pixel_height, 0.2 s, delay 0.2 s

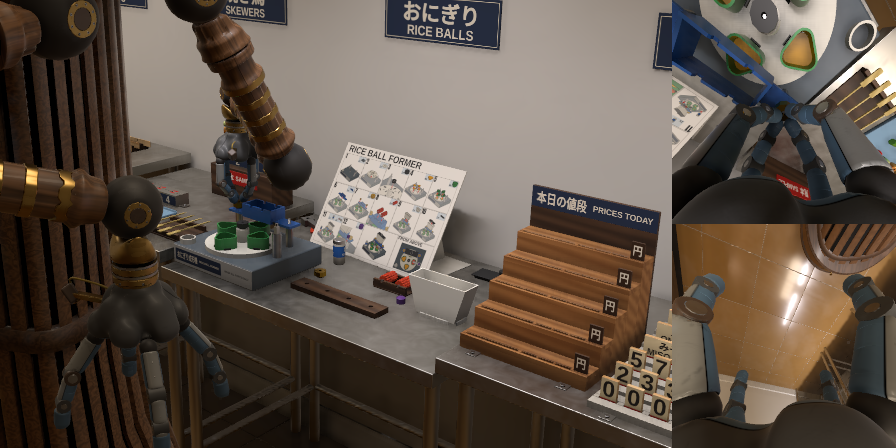R -262 643 1112, 0 100 0, 92 0 39, 195, tips 0 -110 179, 109 0 179, 0 109 179, -109 0 179. L -257 728 2340, 0 100 0, -72 0 -70, 12, tips 0 16 178, 12 -6 176, -1 -16 178, -15 -1 178. Base. Camera 883, 0 33 95, 100 -1 0

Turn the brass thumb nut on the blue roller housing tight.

R144399240500500500500t500500500m500500500r500500500 L238202136499562500504t500504502i527515511m508500500r503491497 B500500500
